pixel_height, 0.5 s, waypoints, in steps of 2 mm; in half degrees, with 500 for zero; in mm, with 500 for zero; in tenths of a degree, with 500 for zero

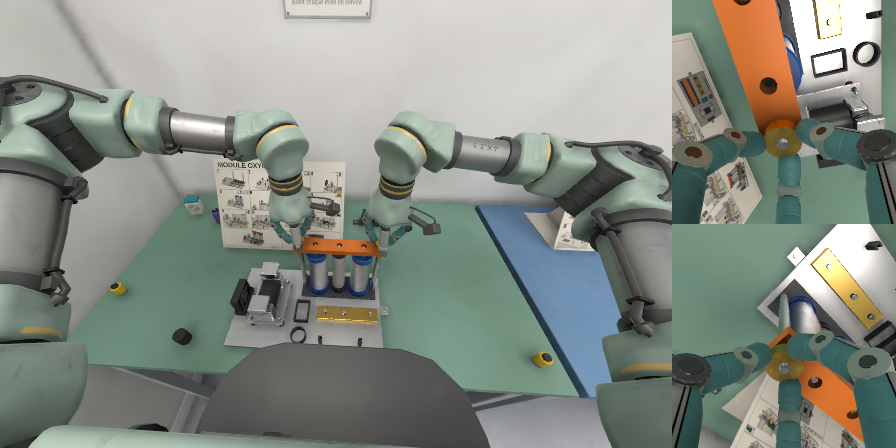R 107 399 330, 0 100 0, -98 0 -20, 23, tips 0 -19 146, 19 0 145, -14 13 145. L -90 400 340, 0 100 0, 23 0 -97, 23, tips 0 19 146, 9 -19 145, -18 -5 146. Base. Camera 1491, 0 72 70, 100 0 0

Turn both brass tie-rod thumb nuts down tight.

R381241546500500500519t500490501i507513501m489503501 L297238546500501500520t500510500i514502501m490490500 B500500500
